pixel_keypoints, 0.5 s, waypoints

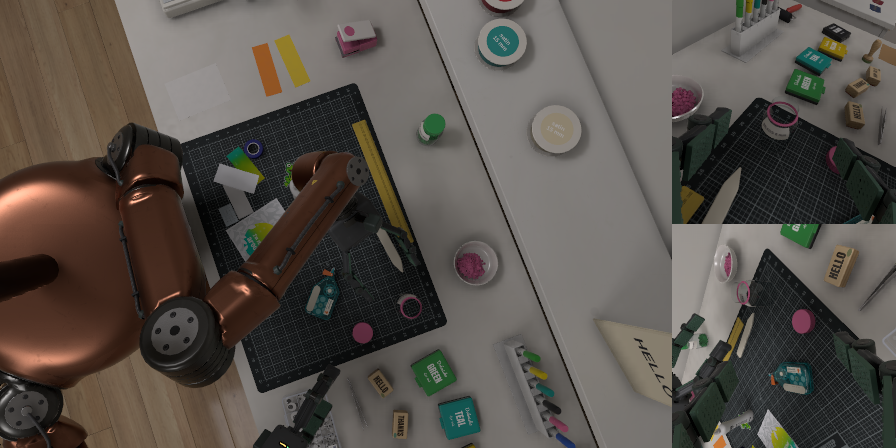R -17 316 861, 47 -46 75, -14 80 58, 99. L 108 104 923, 52 72 46, -79 61 -5, 104. Camera 1067, 0 -10 -100

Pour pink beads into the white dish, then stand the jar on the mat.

R456827500 L522508485527601486576545486
